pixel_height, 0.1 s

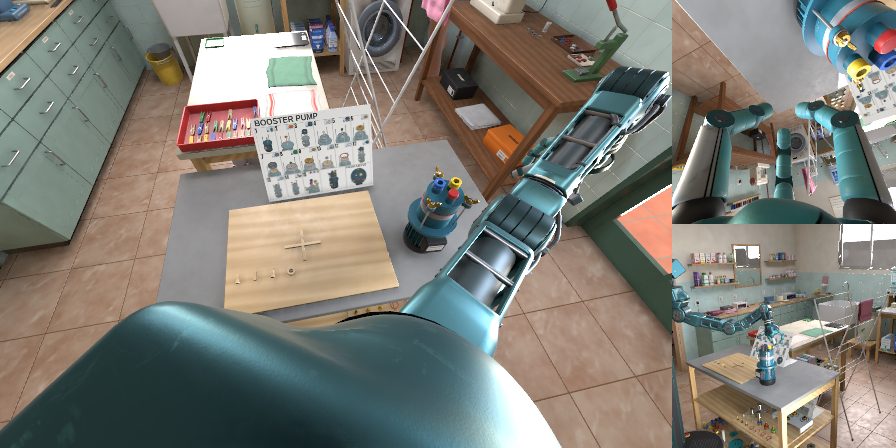R 457 447 438, -11 87 47, -72 -40 57, 32, tips 0 -24 153, 21 12 153, -20 12 152. Base. Head 34 57. Camera 795, 0 84 54, 100 0 0

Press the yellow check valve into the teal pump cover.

R528172349501493498499i500500500m501500499 B500500500
